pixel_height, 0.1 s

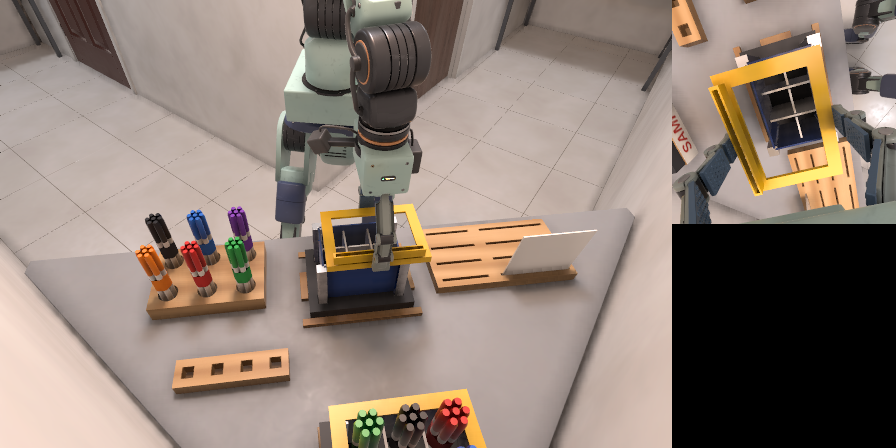R 59 467 417, 0 100 -1, -12 1 99, 115. Base. Camera 625, 0 73 68, 100 0 0

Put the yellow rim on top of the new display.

R360231147501500501491 B500500500
